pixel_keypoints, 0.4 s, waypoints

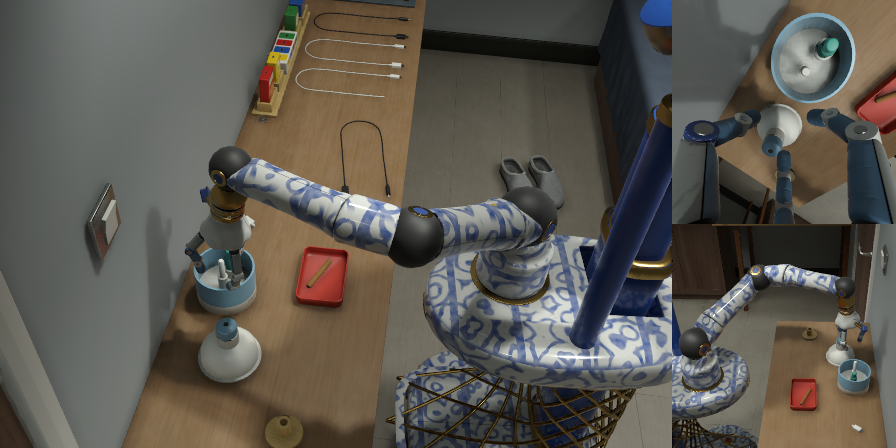R -216 86 1437, -16 71 68, 99 11 12, 60, tips 0 -38 147, 33 19 147, -33 19 146. Base. Camera 1257, 2 -70 -71

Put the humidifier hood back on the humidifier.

R408551464369617451414618469t500499500i501501500m499500500 B500500500
